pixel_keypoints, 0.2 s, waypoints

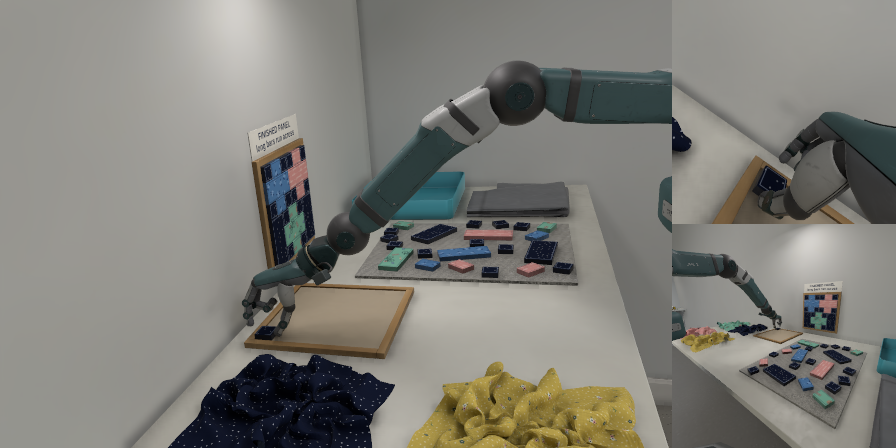R -133 186 1061, -21 95 22, -93 -26 24, 26, tips 15 18 125, 15 75 125, 6 43 74. Base. Camera 518, -10 -95 -30

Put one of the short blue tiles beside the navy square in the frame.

R441554498438650499419640498t500500500m500500499 B500500500
